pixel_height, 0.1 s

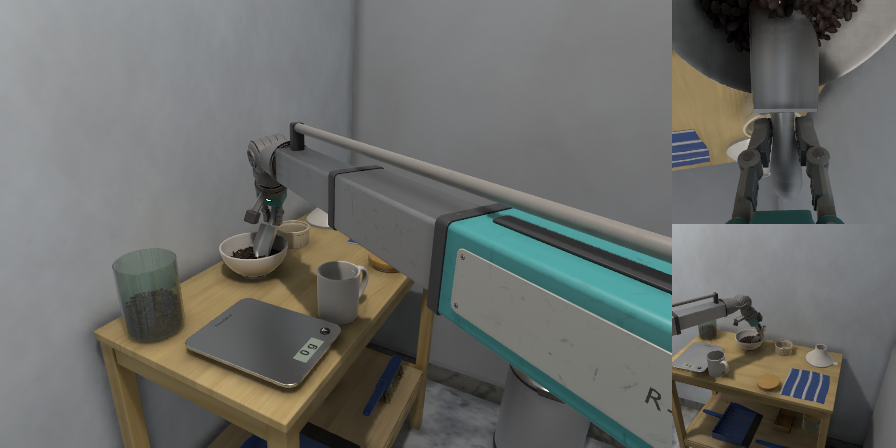R -142 347 912, -7 88 47, -96 -19 21, 17. Camera 458, 0 37 93, 100 -1 0

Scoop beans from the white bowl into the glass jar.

R270219108497501502483
